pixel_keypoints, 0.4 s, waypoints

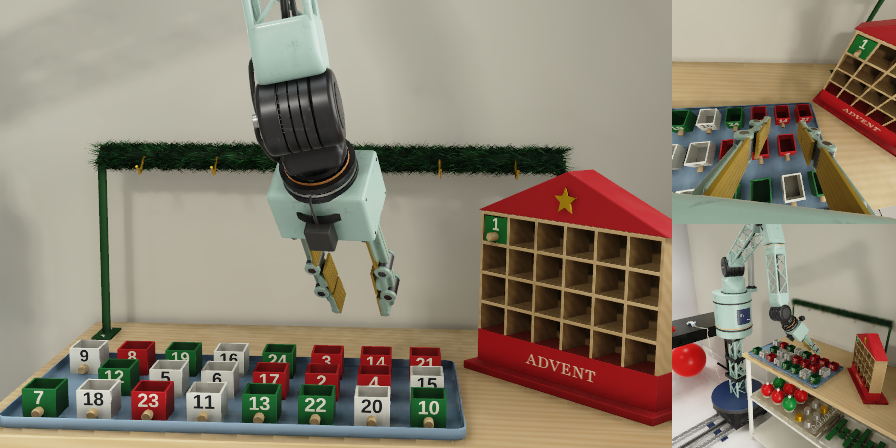R 32 94 1390, 21 64 74, 96 3 -29, 54. Base. Camera 448, 1 -99 -15

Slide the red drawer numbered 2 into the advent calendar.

R478604468454684466511686478 B500500500
